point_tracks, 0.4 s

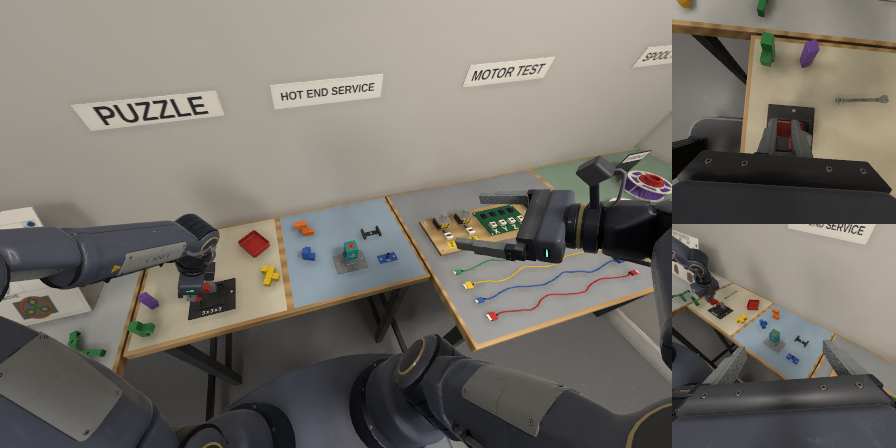R 251 -7 436, -64 -8 76, 59 -68 43, 110. L -368 174 623, -39 68 62, -26 -73 63, 18. Base. Camera 670, 0 -65 -76
0: (567.2, 224.7, 0.345)
1: (462.0, 245.1, 0.408)
2: (487.2, 196.0, 0.464)
10: (192.4, 264.2, 0.548)
11: (192.0, 284.4, 0.635)
12: (190.3, 298.0, 0.611)
base: (0.000, 0.000, 0.000)

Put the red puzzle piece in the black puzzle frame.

0: (567.2, 224.8, 0.345)
1: (462.0, 245.2, 0.408)
2: (487.2, 196.0, 0.464)
10: (194.1, 266.7, 0.555)
11: (193.2, 287.9, 0.639)
12: (192.0, 298.1, 0.621)
